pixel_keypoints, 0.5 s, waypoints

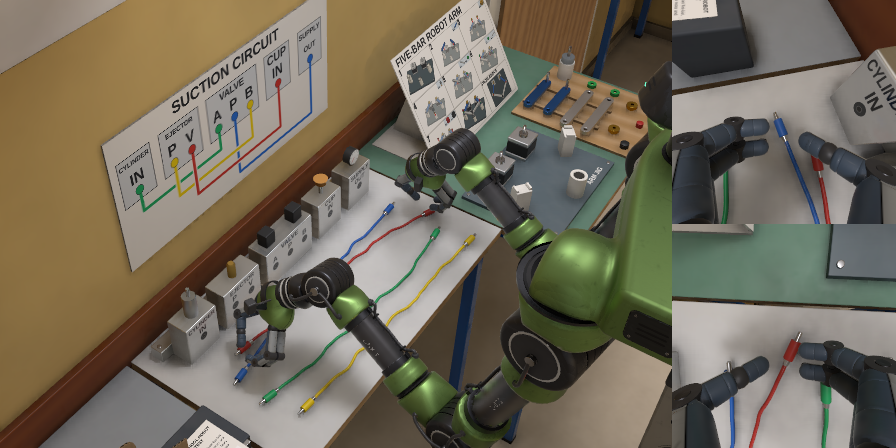R 204 -49 1986, 9 55 83, 89 32 -31, 28, tips 0 -23 129, 12 22 131, -12 22 130. L -171 246 1651, -52 82 26, -59 -56 58, 28, tips 0 23 130, 12 -22 130, -12 -22 130. Base. Camera 1384, 0 -72 -70

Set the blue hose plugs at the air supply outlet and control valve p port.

R548448478540458486559461492t500500500i500500500m500500500 L440618500401680501417707499t500500500i500500500m500500500 B500500500
